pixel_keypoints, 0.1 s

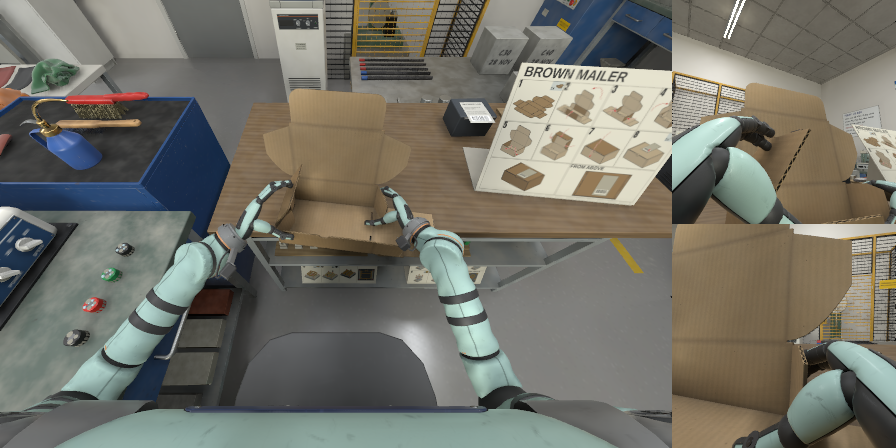R 95 -43 585, -76 -3 65, 18 -97 17, 73, tips 20 -2 105, 18 86 105, 3 82 105. L -98 -25 486, 93 -3 37, -4 99 15, 81, tips 13 14 101, 17 -103 95, 3 -97 101. Base. Head 0 50. Camera 1355, 0 -54 -84

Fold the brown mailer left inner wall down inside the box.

R577477495530504505537448500t482485493i502502500m500503500 L395482502455515501455447501t500498500i500500500m501501500 B500500500
